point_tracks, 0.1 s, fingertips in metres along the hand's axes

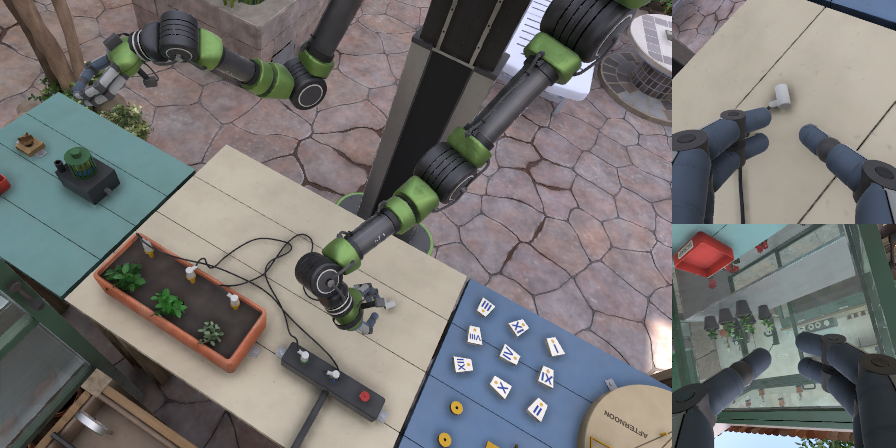R -519 -270 887, -76 64 -1, 56 66 -51, 20, tips 0 -19 145, 12 18 146, -12 18 146. L 86 196 1021, 51 13 85, 10 97 -20, 22, tips 0 21 145, 12 -18 146, -12 -19 147. Base. Camera 1006, 14 -54 -83
0: (126.7, 53.5, 0.889)
1: (79.1, 86.2, 0.898)
2: (84.2, 95.9, 0.877)
3 thumb: (0.000, -0.019, 0.145)
4 index: (0.012, 0.018, 0.146)
5 middle: (-0.012, 0.018, 0.146)
10: (346.9, 308.2, 0.919)
11: (372.6, 315.4, 1.017)
12: (370.6, 297.1, 1.026)
13 thumb: (0.000, 0.021, 0.145)
14 index: (0.012, -0.018, 0.146)
15 middle: (-0.012, -0.019, 0.147)
base: (0.000, 0.000, 0.000)

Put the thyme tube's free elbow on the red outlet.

0: (126.5, 53.6, 0.888)
1: (78.9, 86.4, 0.897)
2: (84.0, 96.1, 0.877)
3 thumb: (0.000, -0.020, 0.145)
5 middle: (-0.012, 0.018, 0.147)
10: (348.0, 307.8, 0.922)
11: (373.6, 315.2, 1.019)
12: (371.7, 296.9, 1.028)
13 thumb: (0.000, 0.021, 0.146)
14 index: (0.012, -0.019, 0.146)
